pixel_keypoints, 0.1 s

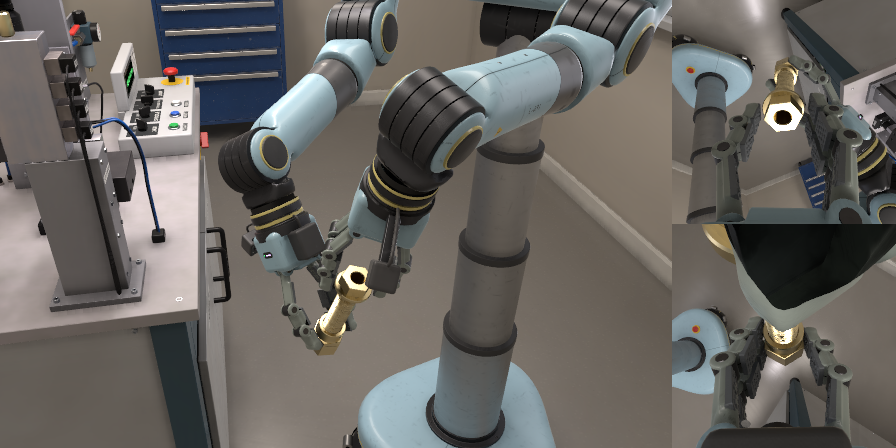R -11 135 738, 37 92 14, -71 38 -59, 36. L 22 60 652, -24 63 74, -95 -31 -5, 45. Camera 1471, 0 -85 -53

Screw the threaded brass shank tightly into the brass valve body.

R454528500496653485484665514 L552475499492584484547577514
